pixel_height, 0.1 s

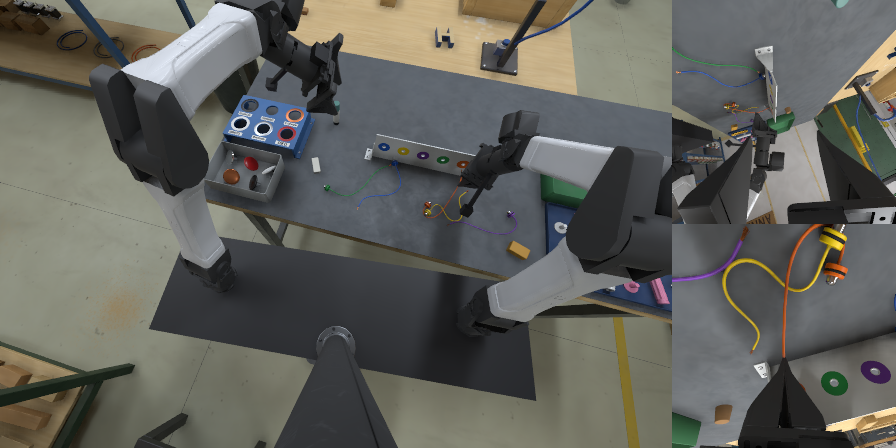R 360 628 367, 3 91 42, -82 -21 53, 0. L -3 442 496, 79 60 7, 12 -27 95, 75. Camera 680, 0 93 36, 100 0 0

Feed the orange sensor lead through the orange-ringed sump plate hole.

R459184048506513496500 L334096238500500500500
